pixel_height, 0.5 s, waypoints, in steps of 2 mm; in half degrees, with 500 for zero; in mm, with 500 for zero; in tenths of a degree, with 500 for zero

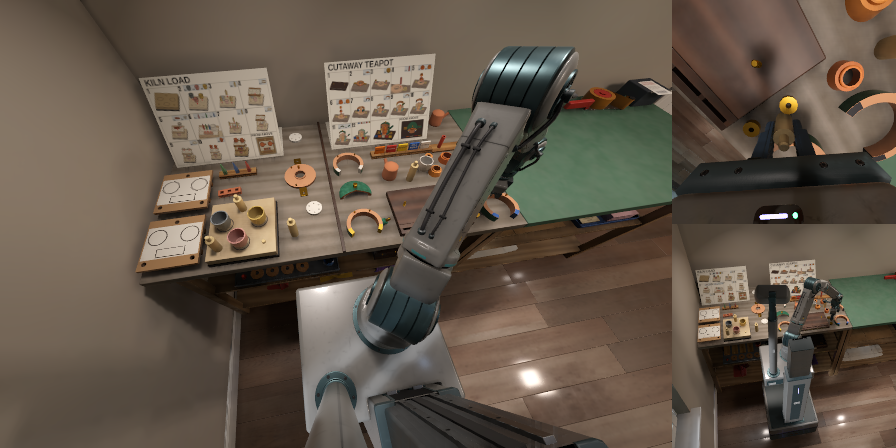R 489 616 476, 0 100 0, 34 0 94, 25. Base. Camera 1492, 0 86 52, 100 0 0

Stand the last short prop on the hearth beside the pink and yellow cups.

R470187472500500500491
